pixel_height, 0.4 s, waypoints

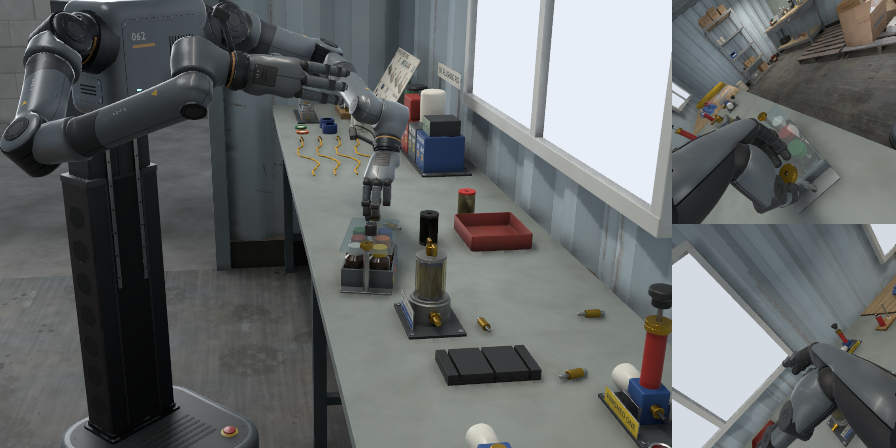R -39 219 1435, 55 22 81, 82 7 -57, 96, tips 17 -13 122, 29 106 123, 6 107 125, -18 107 121. L 86 573 1740, 0 100 1, 22 -1 98, 33, tips 17 -22 124, 26 -72 125, 6 -71 124, -13 -41 66. Base. Camera 692, 0 33 94, 100 0 0

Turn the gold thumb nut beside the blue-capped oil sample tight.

R313074473 L373211120499416500500t500501500i500500500m500501500r500500500 B500500500
